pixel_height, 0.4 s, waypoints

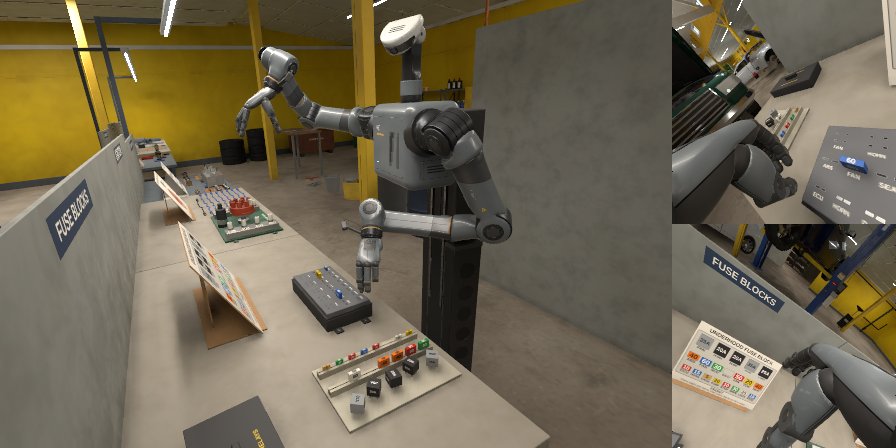R -251 79 1164, 0 100 0, -96 0 -28, 96, tips 17 -13 122, 29 106 123, 6 107 125, -18 107 121. L 52 512 896, -2 100 -9, 16 9 98, 16, tips 17 -31 124, 25 -63 125, 6 -63 125, -13 -40 67. Base. Camera 626, -2 33 94, 100 6 0

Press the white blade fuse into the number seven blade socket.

R259130547 L389305107500448499501t500500500i500500500m500500500r500500500
